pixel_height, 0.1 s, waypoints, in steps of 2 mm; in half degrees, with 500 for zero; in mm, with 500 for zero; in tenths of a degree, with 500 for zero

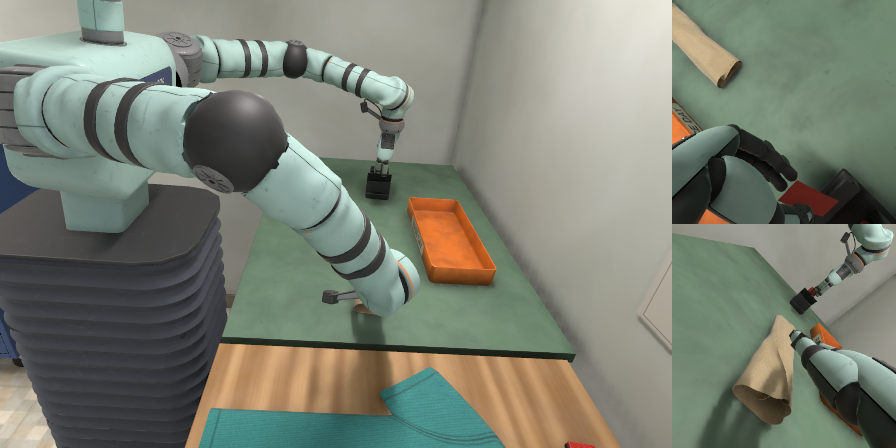R 101 493 589, 4 98 20, 18 -21 96, 25, tips 47 87 62, 23 121 81, 3 129 85. L 153 418 1098, 7 79 61, 8 -61 79, 22, tips 13 -22 104, 18 -56 105, 4 -57 105. Base. Camera 1357, 3 49 87, 100 -6 0

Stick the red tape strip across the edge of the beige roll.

R373305432500500500499t500500500i500500500m500500500 L380165470501501500485t500492500i500507500m500508500 B500500500
